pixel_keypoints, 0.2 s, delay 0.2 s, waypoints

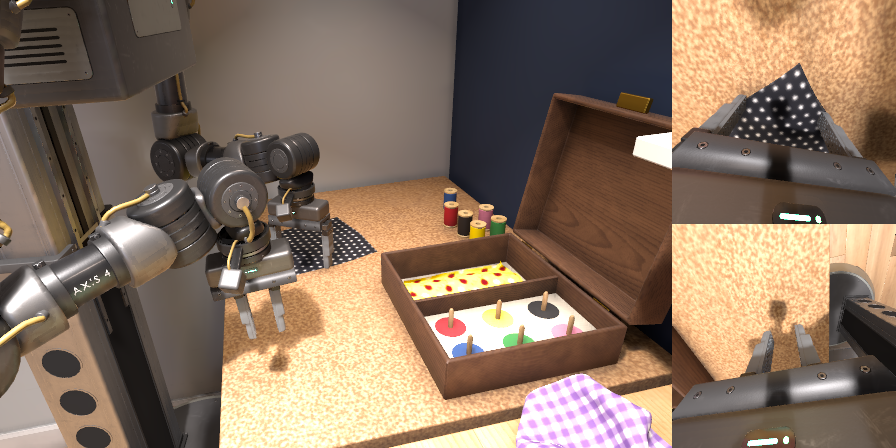R -100 144 642, 13 88 45, -96 22 -15, 31. L -66 65 898, 5 91 42, -91 -13 39, 100. Camera 461, -6 -90 -44

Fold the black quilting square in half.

R411542501 L445480455425558457479574455
